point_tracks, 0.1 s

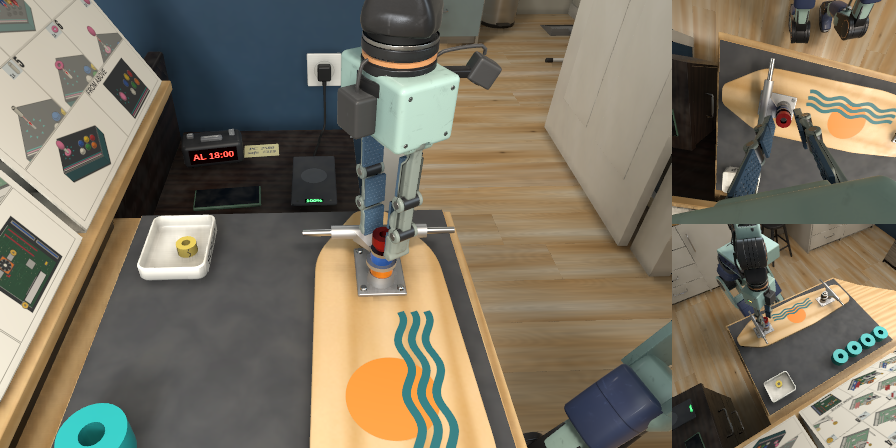R 51 4 558, -1 77 64, 50 56 -67, 35. Base. Camera 466, 0 -77 -64
0: (392.0, 126.0, 0.482)
1: (369.3, 212.2, 0.577)
2: (398.5, 241.4, 0.540)
base: (0.000, 0.000, 0.000)

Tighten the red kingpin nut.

0: (392.2, 125.0, 0.481)
1: (361.5, 216.5, 0.569)
2: (407.0, 235.3, 0.546)
